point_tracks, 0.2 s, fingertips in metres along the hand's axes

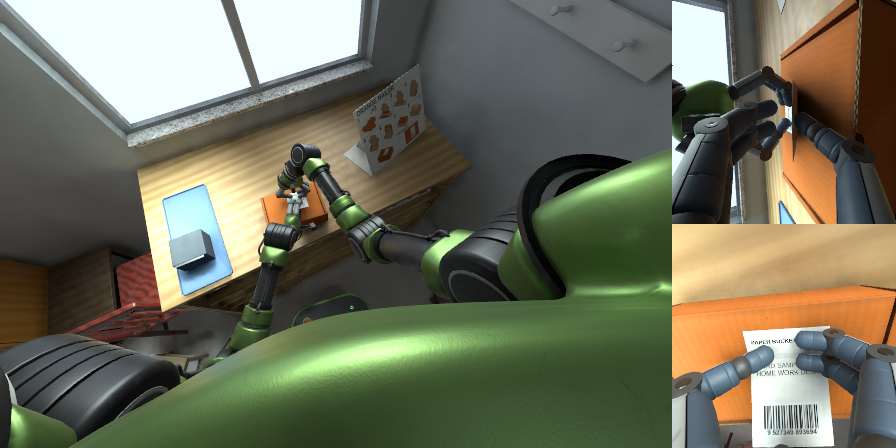R -167 -112 916, -2 39 92, 95 -29 14, 18, tips 0 -17 129, 12 18 131, -12 18 131. L -143 -64 845, 6 -68 73, 2 73 68, 16, tips 0 18 146, 12 -15 147, -12 -15 146. Base. Camera 1645, 0 -41 -91
0: (289.2, 178.8, 0.806)
1: (289.7, 197.0, 0.914)
2: (298.7, 194.4, 0.919)
3 thumb: (0.000, -0.017, 0.129)
4 index: (0.012, 0.018, 0.131)
5 middle: (-0.012, 0.018, 0.131)
10: (290.7, 228.3, 0.757)
11: (297.7, 209.6, 0.857)
12: (296.4, 202.2, 0.832)
13 thumb: (0.000, 0.018, 0.146)
14 index: (0.012, -0.015, 0.147)
15 middle: (-0.012, -0.015, 0.146)
base: (0.000, 0.000, 0.000)

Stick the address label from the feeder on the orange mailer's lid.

0: (289.6, 179.8, 0.812)
1: (289.7, 197.9, 0.919)
2: (299.9, 195.0, 0.925)
3 thumb: (0.000, -0.022, 0.132)
5 middle: (-0.012, 0.019, 0.131)
10: (291.7, 231.8, 0.751)
11: (298.6, 212.3, 0.850)
12: (297.5, 205.6, 0.828)
13 thumb: (0.000, 0.014, 0.145)
15 middle: (-0.012, -0.014, 0.146)
